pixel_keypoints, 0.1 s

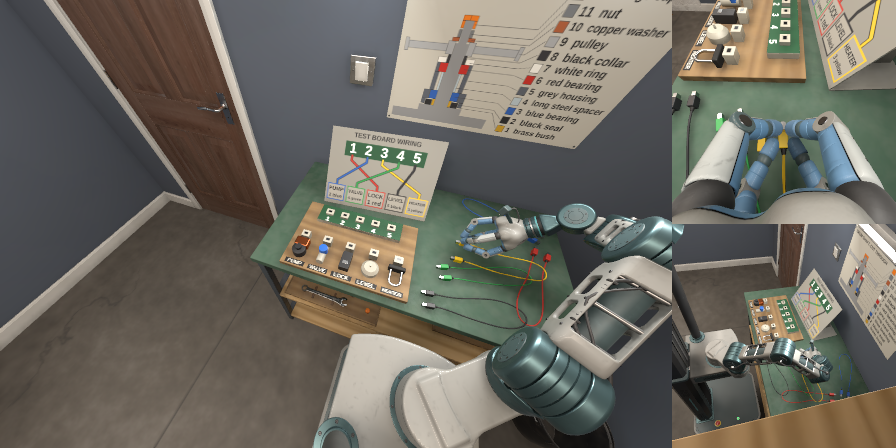R 441 55 756, -68 26 68, 68 -10 72, 16, tips 0 -16 155, 15 0 155, 0 19 157, -21 0 157. Base. Head 20 52. Camera 706, 0 -61 -79

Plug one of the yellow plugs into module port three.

R673502477628517486629514473t500500500i500500500m500494498r506500498 B500500500
